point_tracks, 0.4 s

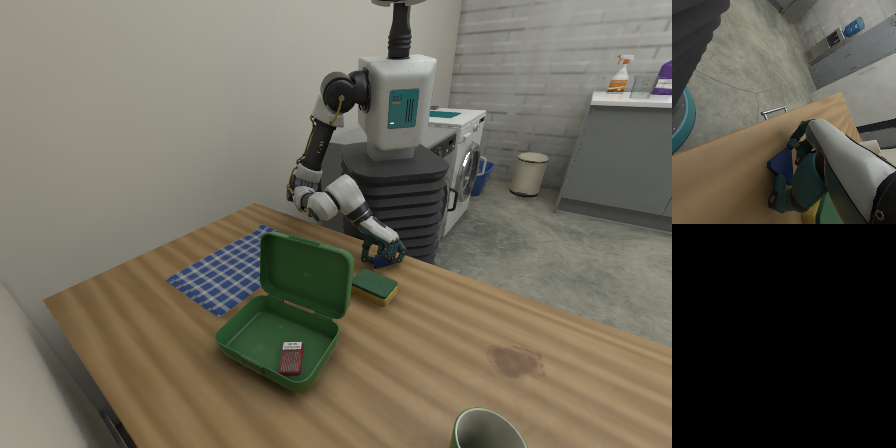R 124 110 800, 0 97 23, 99 4 -15, 25, tips 16 19 106, 16 75 107, 6 44 64, -10 41 57, -22 41 52. Camera 486, -4 -87 -48
0: (383.3, 220.3, 0.772)
1: (372.9, 263.6, 0.803)
2: (390.1, 264.6, 0.796)
3: (0.016, 0.019, 0.106)
4: (0.016, 0.075, 0.107)
5: (0.006, 0.044, 0.064)
6: (-0.010, 0.041, 0.057)
7: (-0.022, 0.041, 0.052)

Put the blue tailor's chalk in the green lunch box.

0: (384.2, 204.4, 0.750)
1: (376.3, 249.7, 0.779)
2: (388.1, 250.3, 0.775)
3: (0.017, 0.023, 0.106)
4: (0.017, 0.070, 0.106)
6: (-0.010, 0.043, 0.056)
7: (-0.021, 0.041, 0.051)
